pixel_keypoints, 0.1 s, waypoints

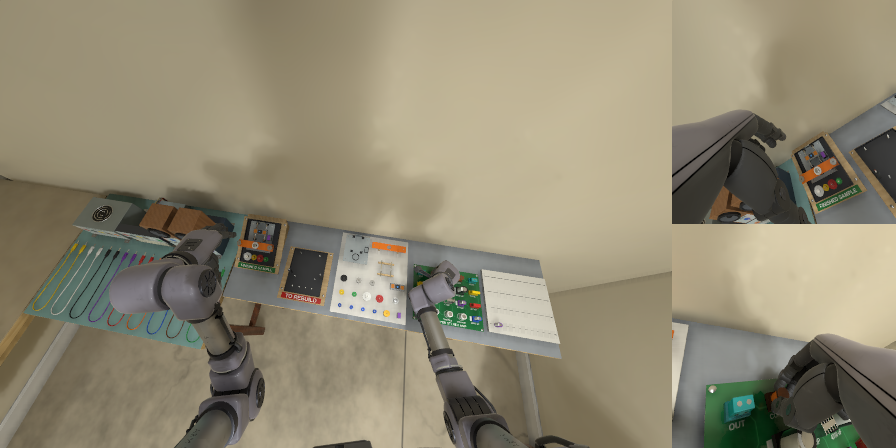R 396 197 892, 5 38 92, 77 -61 21, 8, tips 15 36 123, 21 59 125, 5 58 125, -12 43 56, -28 40 51. L -290 80 578, -7 38 92, -5 92 -38, 96, tips 15 12 123, 26 -105 124, 5 -106 125, -16 -106 122, -40 -102 103. Base. Head -6 64. Camera 929, 0 -43 -90

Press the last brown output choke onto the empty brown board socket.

R610563497596574499599570496t507538477i498477489m500480488r500500500l500500500 L366523502t500500500l500500500 B501500499 E502500
